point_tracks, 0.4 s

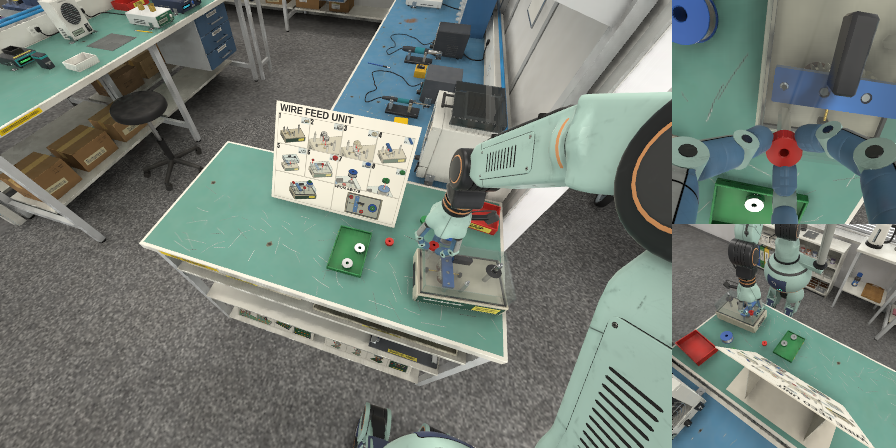R 245 51 678, 0 58 82, -52 70 -49, 19, tips 0 -17 146, 15 8 146, -15 9 146. Base. Camera 1525, 0 -58 -82
0: (449.9, 214.5, 0.580)
1: (435.8, 237.9, 0.687)
2: (430.5, 249.4, 0.668)
3: (0.000, -0.017, 0.146)
4: (0.015, 0.008, 0.146)
5: (-0.015, 0.009, 0.146)
base: (0.000, 0.000, 0.000)

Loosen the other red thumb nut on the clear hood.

0: (450.5, 213.7, 0.577)
1: (437.5, 236.7, 0.686)
2: (429.5, 249.4, 0.665)
3: (0.000, -0.022, 0.146)
4: (0.020, 0.010, 0.147)
5: (-0.019, 0.011, 0.146)
